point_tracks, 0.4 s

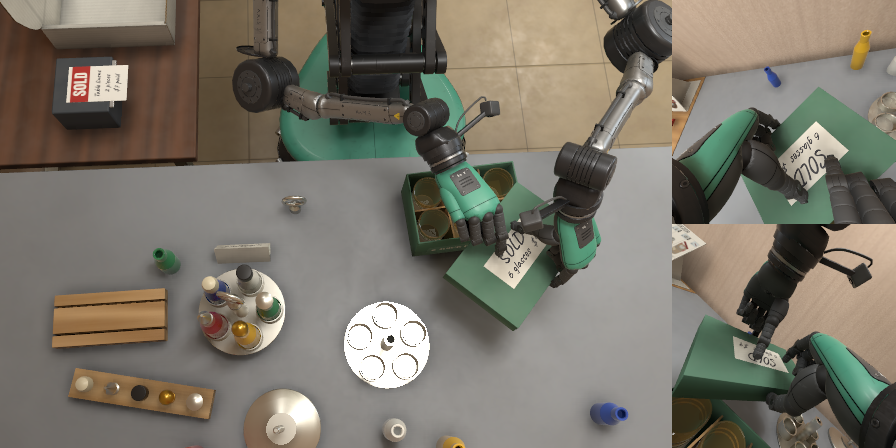R 246 23 1040, 27 73 63, 38 53 -76, 35, tips 17 12 124, 15 81 126, 6 43 74, -10 40 66, -22 39 59. L 327 52 1037, -28 18 94, -56 -83 -1, 69, tips 15 12 123, 15 -100 125, 6 -43 74, -10 -40 65, -22 -39 59. Base. Camera 1182, 1 -28 -96
0: (476.5, 180.3, 0.964)
1: (476.5, 227.9, 1.061)
2: (495.4, 246.4, 1.019)
3: (0.017, 0.012, 0.124)
4: (0.015, 0.081, 0.126)
5: (0.006, 0.043, 0.074)
6: (-0.010, 0.040, 0.066)
7: (-0.022, 0.039, 0.059)
10: (584.1, 244.1, 0.924)
11: (521.1, 232.3, 1.037)
12: (551.6, 277.8, 1.038)
13: (0.015, 0.012, 0.123)
14: (0.015, -0.100, 0.125)
15: (0.006, -0.043, 0.074)
16: (-0.010, -0.040, 0.065)
17: (-0.022, -0.039, 0.059)
base: (0.000, 0.000, 0.000)

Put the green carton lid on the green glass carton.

0: (470.2, 157.3, 0.980)
1: (472.3, 208.9, 1.072)
2: (485.3, 221.8, 1.041)
3: (0.019, 0.019, 0.124)
5: (0.006, 0.044, 0.073)
7: (-0.021, 0.039, 0.059)
10: (566.1, 235.3, 0.933)
11: (517.2, 219.8, 1.050)
12: (530.1, 263.3, 1.048)
13: (0.015, 0.013, 0.123)
14: (0.016, -0.091, 0.127)
16: (-0.009, -0.040, 0.065)
17: (-0.021, -0.039, 0.059)
